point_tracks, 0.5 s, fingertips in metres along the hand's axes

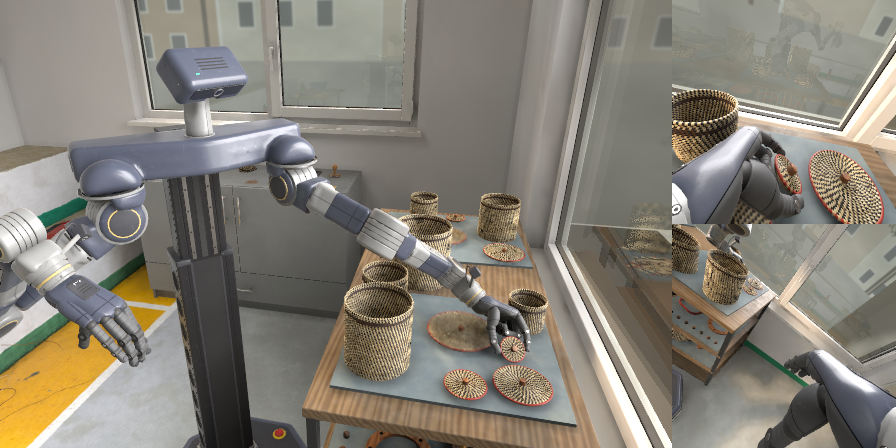R -379 208 778, 4 92 38, 97 5 -23, 96, tips 15 -12 123, 21 106 124, 4 106 125, -13 107 122, -28 104 102. L 431 301 1121, 9 89 -44, -99 5 -9, 39, tips 16 -9 125, 15 -83 126, 6 -44 65, -10 -42 58, -21 -41 52. Base. Camera 752, -1 -92 -39
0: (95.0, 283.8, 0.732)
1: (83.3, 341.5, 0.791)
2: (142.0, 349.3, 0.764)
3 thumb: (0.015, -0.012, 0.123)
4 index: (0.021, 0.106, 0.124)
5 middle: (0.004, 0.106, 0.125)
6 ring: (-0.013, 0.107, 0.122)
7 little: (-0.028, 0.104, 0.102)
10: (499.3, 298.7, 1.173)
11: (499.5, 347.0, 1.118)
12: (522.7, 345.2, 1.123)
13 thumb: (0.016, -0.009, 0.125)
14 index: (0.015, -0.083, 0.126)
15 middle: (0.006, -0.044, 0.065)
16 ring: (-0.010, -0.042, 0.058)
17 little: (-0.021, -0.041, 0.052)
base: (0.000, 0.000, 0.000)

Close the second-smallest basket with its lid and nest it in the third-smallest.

10: (499.0, 299.7, 1.176)
11: (499.0, 348.0, 1.120)
12: (522.6, 346.1, 1.126)
13 thumb: (0.016, -0.008, 0.125)
14 index: (0.015, -0.084, 0.126)
17 little: (-0.021, -0.041, 0.053)
